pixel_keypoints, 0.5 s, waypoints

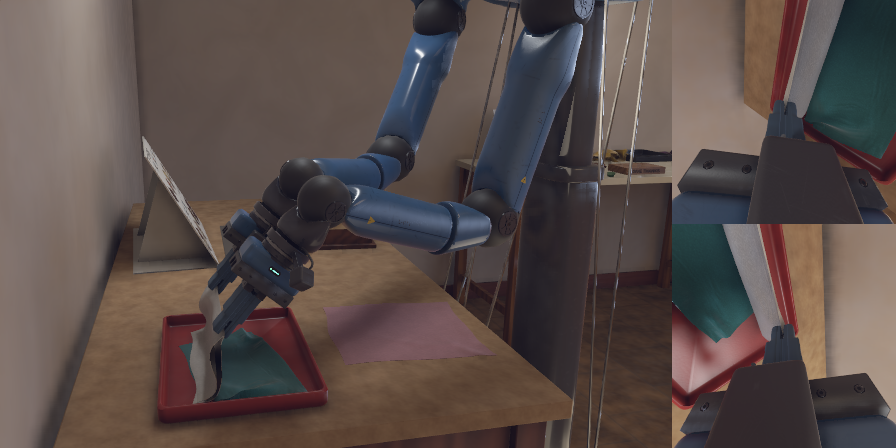R -198 99 1074, -63 77 4, -74 -59 -32, 2. L -157 142 903, -63 77 4, 74 59 32, 2. Base. Camera 460, 1 -97 -24

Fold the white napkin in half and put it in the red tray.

R437519508397604507389596508 L454568509406669508397659510 B500500500
